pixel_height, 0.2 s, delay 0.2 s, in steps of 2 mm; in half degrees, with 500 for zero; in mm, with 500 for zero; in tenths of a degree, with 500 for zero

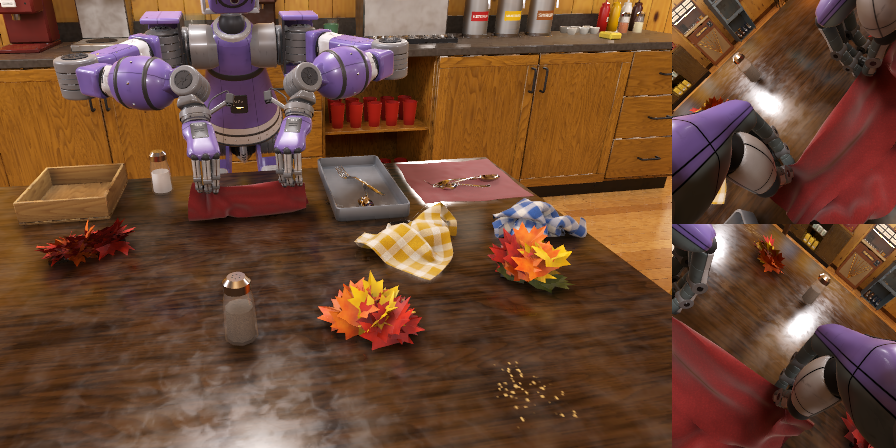R -266 421 1048, 0 100 1, 31 1 -95, 0, tips 16 45 122, 19 57 126, 4 53 124, -12 50 122. L -106 421 1084, 0 100 0, 17 0 99, 0, tips 15 -45 121, 21 -57 125, 5 -55 124, -13 -54 122. Base. Camera 1258, 0 44 90, 100 0 0

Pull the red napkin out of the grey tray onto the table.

R213199408500500500501t502518492i500484493m501494497r500501500 L289192408500500500500t503484492i500512496m499504499r500500500 B500500500
